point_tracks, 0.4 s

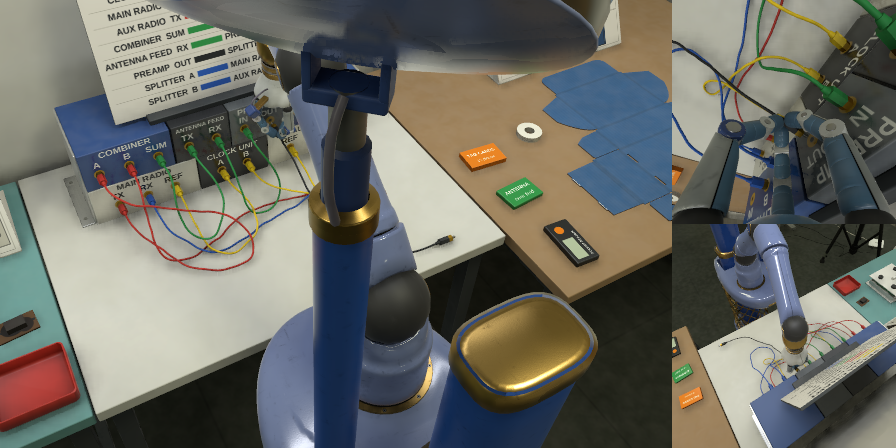R -116 -191 1402, -4 65 76, -51 -67 54, 4, tips 0 -9 144, 11 3 145, -10 2 146. Base. Camera 1024, 2 -68 -73
0: (277.0, 82.7, 1.310)
1: (280.9, 133.3, 1.395)
2: (275.4, 126.3, 1.408)
3: (0.000, -0.009, 0.144)
4: (0.011, 0.003, 0.145)
5: (-0.010, 0.002, 0.146)
base: (0.000, 0.000, 0.000)

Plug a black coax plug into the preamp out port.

0: (275.5, 79.7, 1.314)
1: (279.0, 129.6, 1.400)
2: (274.4, 123.8, 1.411)
3: (0.000, -0.004, 0.141)
4: (-0.005, -0.002, 0.137)
5: (0.006, -0.003, 0.137)
